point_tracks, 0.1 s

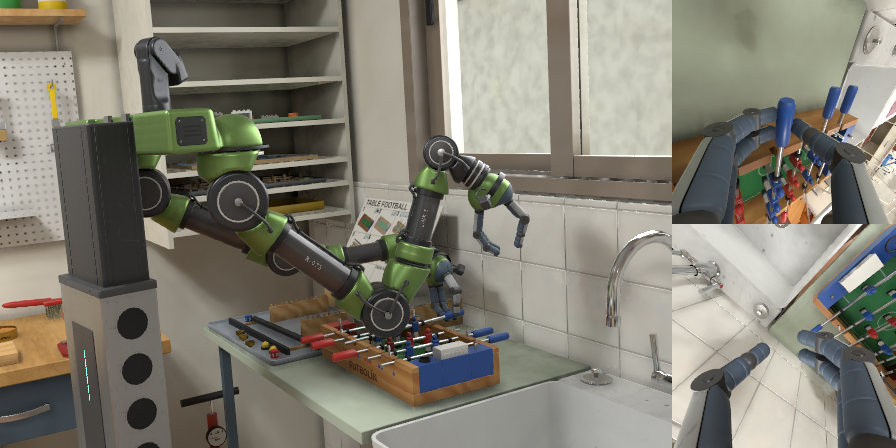R 354 42 1566, 33 93 18, -91 27 30, 30, tips 0 -24 145, 12 23 146, -12 23 146. L 286 219 1850, 26 88 -39, 36 -47 -81, 11, tips 0 14 145, 12 -14 145, -12 -15 146. Base. Camera 589, -7 -99 -13
0: (487.9, 189.5, 1.545)
1: (516.9, 240.1, 1.559)
2: (493.3, 246.4, 1.574)
3: (0.000, -0.024, 0.145)
4: (0.012, 0.023, 0.146)
5: (-0.012, 0.023, 0.146)
10: (436.1, 267.8, 1.897)
11: (454.5, 309.6, 1.837)
12: (448.3, 314.3, 1.863)
13: (0.000, 0.014, 0.145)
14: (0.012, -0.014, 0.145)
15: (-0.012, -0.015, 0.146)
base: (0.000, 0.000, 0.000)

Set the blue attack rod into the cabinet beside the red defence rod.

0: (487.9, 189.5, 1.545)
1: (516.9, 240.1, 1.559)
2: (493.2, 246.5, 1.574)
3: (0.000, -0.025, 0.145)
4: (0.012, 0.022, 0.146)
5: (-0.012, 0.022, 0.146)
10: (437.3, 271.6, 1.904)
11: (453.9, 313.6, 1.844)
12: (450.0, 316.9, 1.859)
13: (0.000, -0.006, 0.135)
14: (0.012, 0.003, 0.138)
15: (-0.012, 0.005, 0.136)
